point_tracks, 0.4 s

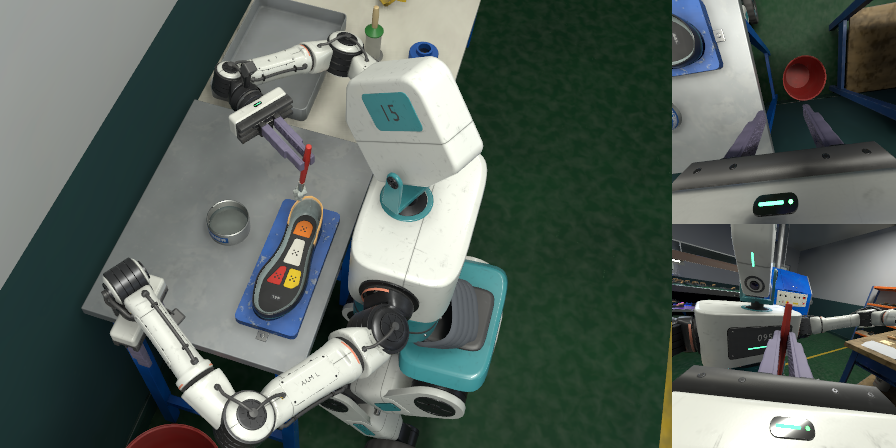R -63 -126 1519, 63 68 -37, -78 53 -35, 14. L -353 229 1492, -3 52 85, -30 81 -51, 70. Base. Camera 1530, 3 -52 -85
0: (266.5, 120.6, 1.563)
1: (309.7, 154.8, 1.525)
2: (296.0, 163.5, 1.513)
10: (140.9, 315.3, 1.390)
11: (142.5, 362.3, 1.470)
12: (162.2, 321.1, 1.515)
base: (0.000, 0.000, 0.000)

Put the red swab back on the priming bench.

0: (276.6, 107.3, 1.601)
1: (318.7, 147.6, 1.612)
2: (312.3, 153.3, 1.604)
10: (140.9, 315.2, 1.390)
11: (142.5, 362.2, 1.470)
12: (162.1, 321.0, 1.515)
